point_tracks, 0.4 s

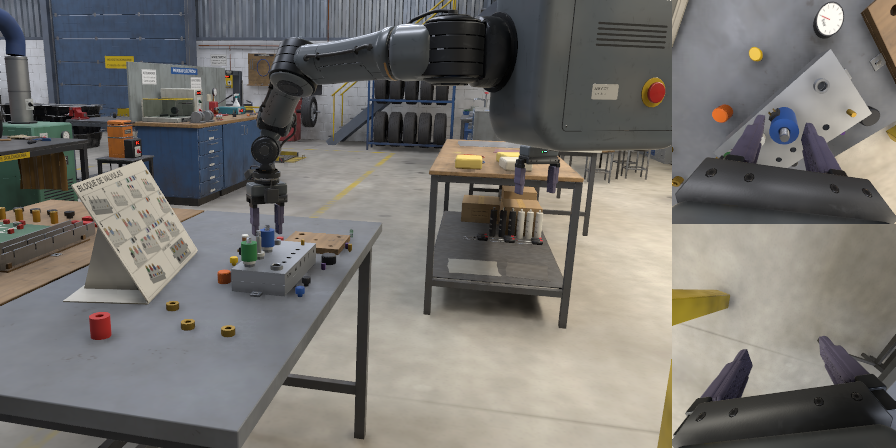R 559 -98 1668, -2 97 23, -96 5 -29, 94. L -178 15 1533, -2 97 23, 91 -8 41, 52. Base. Camera 485, 2 -97 -23
0: (538.4, 145.2, 1.640)
1: (551.6, 187.4, 1.684)
2: (516.6, 188.8, 1.651)
10: (265.7, 182.7, 1.505)
11: (279.4, 227.5, 1.548)
12: (252.6, 229.9, 1.518)
base: (0.000, 0.000, 0.000)

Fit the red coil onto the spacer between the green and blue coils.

0: (538.5, 145.1, 1.640)
1: (551.7, 187.4, 1.684)
2: (516.7, 188.7, 1.651)
10: (265.8, 174.6, 1.500)
11: (279.4, 219.8, 1.543)
12: (252.6, 222.0, 1.513)
